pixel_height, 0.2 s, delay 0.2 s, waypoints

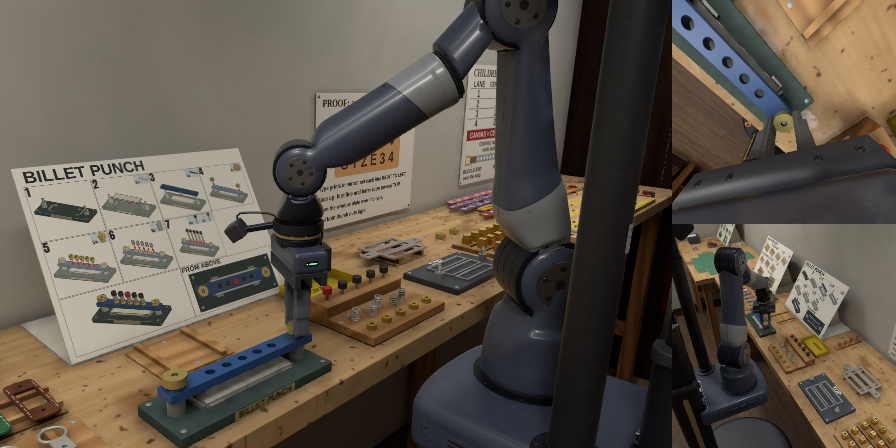R -46 344 744, 0 100 0, -38 0 92, 26. Base. Camera 413, 1 26 97, 100 -3 0

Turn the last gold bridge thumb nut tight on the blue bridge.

R296321070500502500512 B500500500
